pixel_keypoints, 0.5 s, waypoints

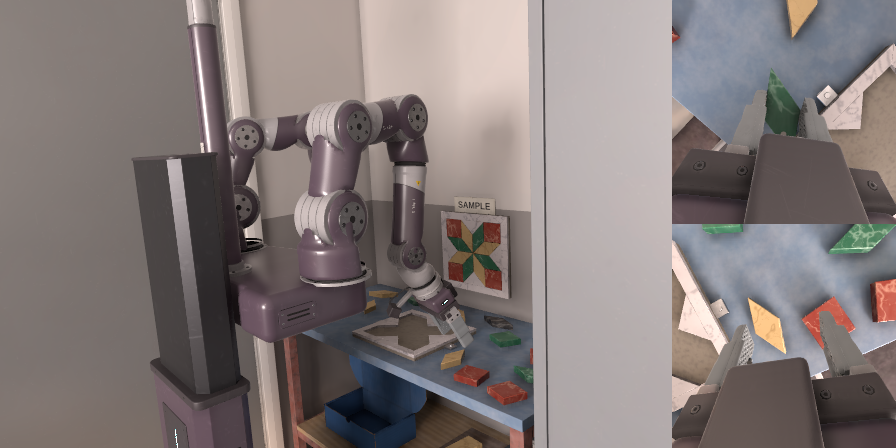R 262 239 1140, 52 80 31, 35 13 -93, 72. L 50 208 1446, 19 79 58, 95 -1 -31, 37. Base. Camera 527, -8 -98 -16

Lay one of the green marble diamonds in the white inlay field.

R629632399642688405670713396 L566576412579626420560627415 B500500500
